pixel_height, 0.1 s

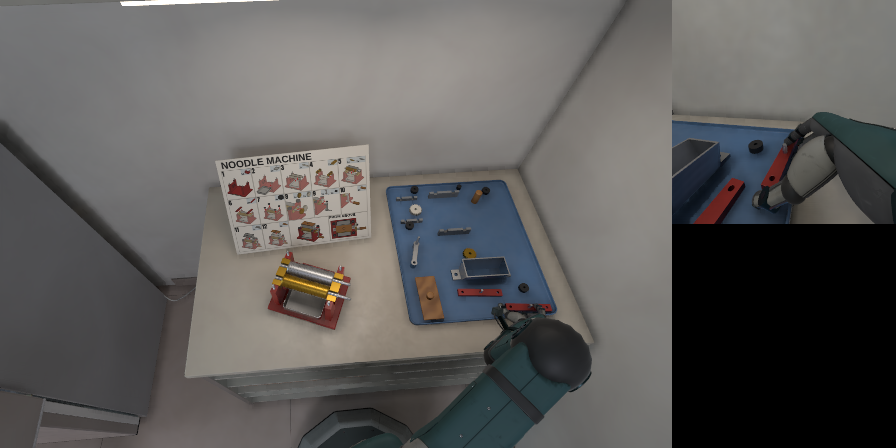R 516 991 344, 11 68 73, 99 -14 -2, 54, tips 18 0 124, 15 94 126, 6 43 74. Base. Camera 1012, 0 85 53, 100 0 0

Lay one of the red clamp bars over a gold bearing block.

R519307019500500499501t494499500i500500500m500500500 B500500500
